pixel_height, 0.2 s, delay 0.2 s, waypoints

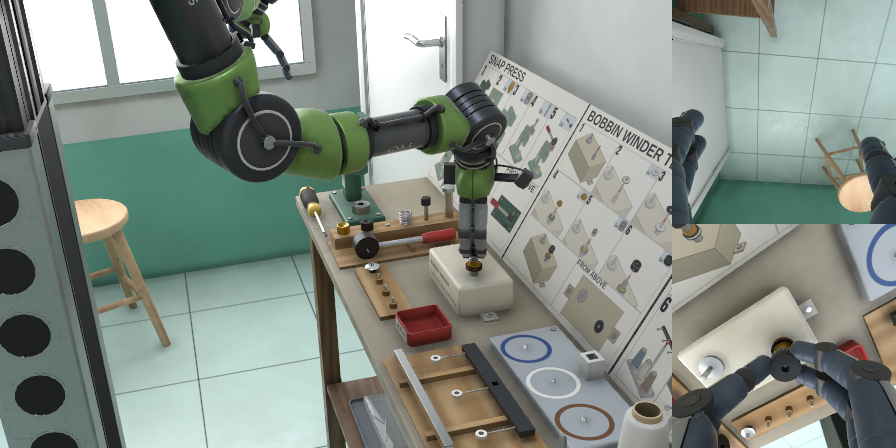R 177 582 1152, 0 100 -3, -22 -3 -97, 15, tips 0 -18 145, 12 14 146, -12 15 146. L -212 466 1817, 0 100 0, -98 0 -20, 126, tips 0 75 145, 12 -74 147, -12 -74 147. Base. Camera 689, -3 42 91, 100 6 0

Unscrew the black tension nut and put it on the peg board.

R473244107501375500485t500514494i500493497m500490496 L253075223500500500500 B499500500
